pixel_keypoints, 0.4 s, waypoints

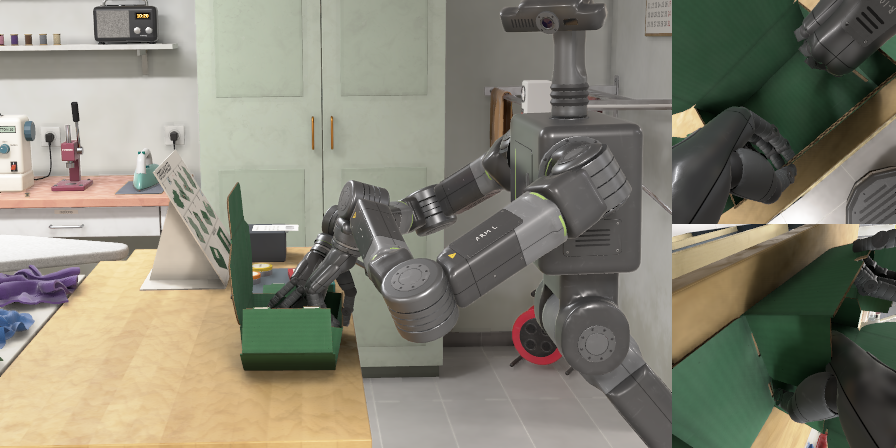R -101 184 2041, -70 68 22, 8 38 -92, 0, tips 13 42 123, 21 57 125, 4 53 124, -12 50 121, -27 53 109. L 9 172 1880, 30 94 18, 94 -27 -20, 1, tips 16 -41 121, 21 -57 125, 4 -57 124, -13 -55 122, -27 -57 109. Base. Camera 581, -1 -98 -19

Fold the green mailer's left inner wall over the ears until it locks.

R489587501447645502447652502t501519492i499487495m500497500r500499499l499499500 L479556501507646501498650500t501484493i499512496m500503499r500500500l500500500 B500500500
